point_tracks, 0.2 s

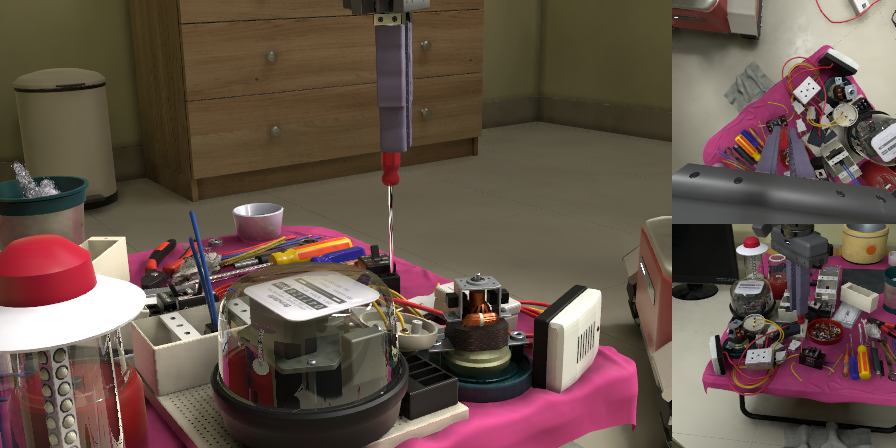R 58 -84 782, 4 96 28, -28 28 -92, 15. Camera 307, -3 -96 -27
0: (392.5, 8.2, 0.749)
1: (398.8, 133.1, 0.798)
2: (391.2, 139.6, 0.766)

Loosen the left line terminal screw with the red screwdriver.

0: (393.9, 10.6, 0.753)
1: (393.8, 135.6, 0.799)
2: (398.5, 140.3, 0.774)
